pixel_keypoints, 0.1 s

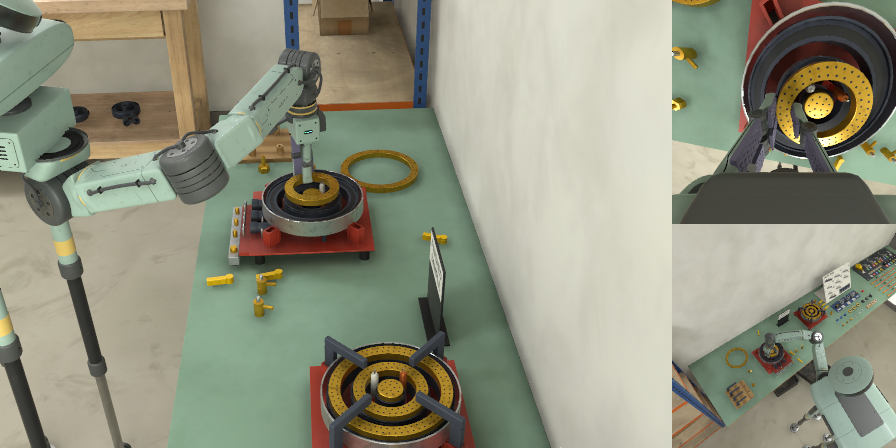R -67 -113 1752, 3 82 58, 31 54 -78, 18. Base. Camera 1005, -1 -83 -56

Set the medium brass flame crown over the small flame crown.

R466351502467421498470428506 B500500500
